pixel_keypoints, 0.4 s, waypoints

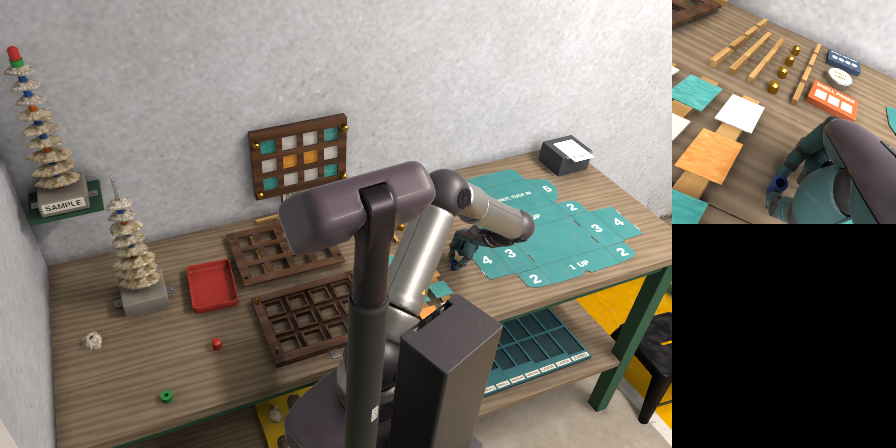R 324 104 1641, -29 80 52, -37 -59 71, 5, tips 15 33 125, 15 63 125, 7 44 74, -10 40 66, -22 39 60. Base. Camera 1152, 1 -77 -64

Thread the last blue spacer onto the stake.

R636503500619559502616552498t501509497i502491497m500500498r500500498l501500498
